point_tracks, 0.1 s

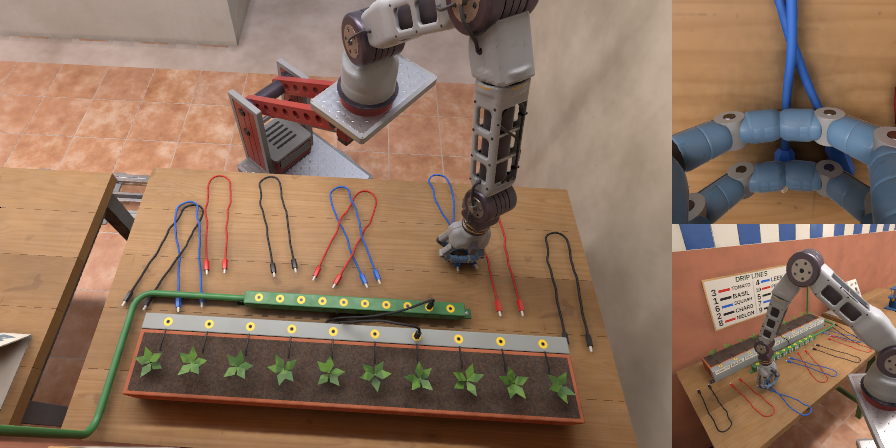R 311 80 1030, -1 51 86, 100 3 0, 0, tips 18 -6 128, 18 3 128, -18 6 128, -18 -5 128. Base. Camera 939, 1 -49 -87
0: (469.5, 230.9, 0.927)
1: (451.5, 253.7, 1.030)
2: (459.2, 253.9, 1.030)
3: (0.018, -0.006, 0.128)
4: (0.018, 0.003, 0.128)
5: (-0.018, 0.006, 0.128)
6: (-0.018, -0.005, 0.128)
base: (0.000, 0.000, 0.000)

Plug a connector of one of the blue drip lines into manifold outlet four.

0: (471.0, 228.2, 0.915)
1: (452.6, 251.2, 1.018)
2: (460.4, 251.4, 1.018)
3: (0.018, 0.009, 0.117)
4: (0.018, -0.021, 0.109)
5: (-0.018, -0.020, 0.107)
6: (-0.018, 0.020, 0.108)
